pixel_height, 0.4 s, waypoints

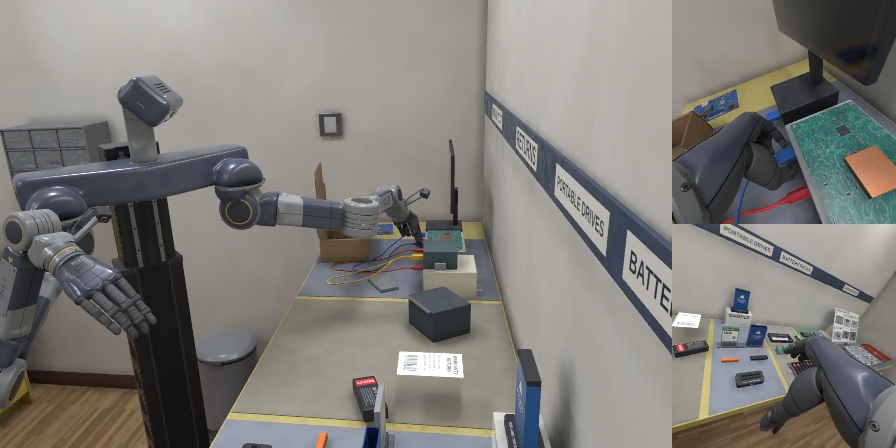R -354 395 797, 45 89 1, 63 -31 -71, 96, tips 15 -12 123, 21 106 124, 4 106 125, -13 107 122, -28 104 102. L 245 601 1678, 37 93 -6, -16 1 -99, 17, tips 15 -25 124, 15 -70 125, 7 -44 68, -10 -42 60, -22 -40 55. Base. Camera 656, -2 30 95, 100 6 0

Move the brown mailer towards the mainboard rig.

R134319261 L418239062500500500499t500500501i500501500m500500505r500501506l500500503 B500500500
